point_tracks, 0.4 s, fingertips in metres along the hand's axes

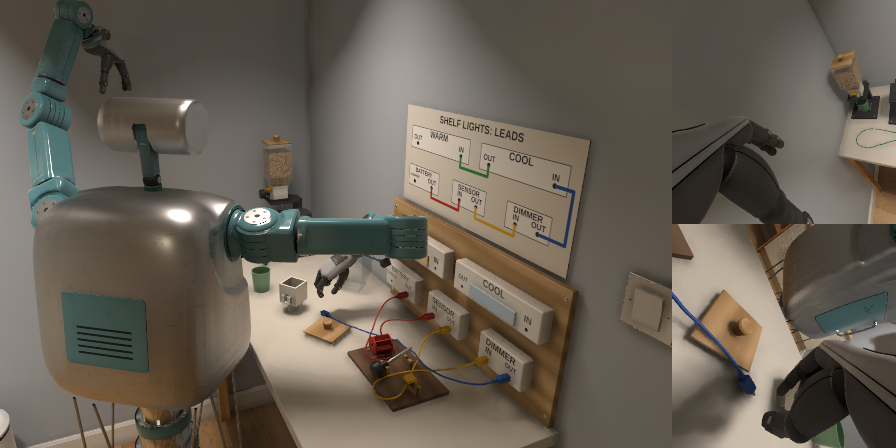R -22 187 1369, -20 77 61, -85 17 -49, 13, tips 16 27 124, 15 67 125, 6 44 74. L -642 -396 1446, 0 94 34, -21 33 -92, 96, tips 15 12 123, 21 -106 124, 4 -106 125. Base. Camera 706, 0 -94 -34
0: (335.5, 259.5, 1.296)
1: (332.1, 289.6, 1.377)
2: (321.8, 292.5, 1.361)
3 thumb: (0.016, 0.027, 0.124)
4 index: (0.015, 0.067, 0.125)
5 middle: (0.006, 0.044, 0.074)
10: (108.1, 43.3, 1.405)
11: (101.7, 88.7, 1.393)
12: (126.3, 85.6, 1.499)
13 thumb: (0.015, 0.012, 0.123)
14 index: (0.021, -0.106, 0.124)
15 middle: (0.004, -0.106, 0.125)
base: (0.000, 0.000, 0.000)

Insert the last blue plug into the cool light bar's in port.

0: (327.7, 257.5, 1.293)
1: (327.3, 292.6, 1.360)
2: (317.7, 296.0, 1.342)
4 index: (0.015, 0.066, 0.125)
5 middle: (0.006, 0.043, 0.074)
10: (107.9, 43.3, 1.406)
11: (101.6, 88.7, 1.393)
12: (126.2, 85.6, 1.500)
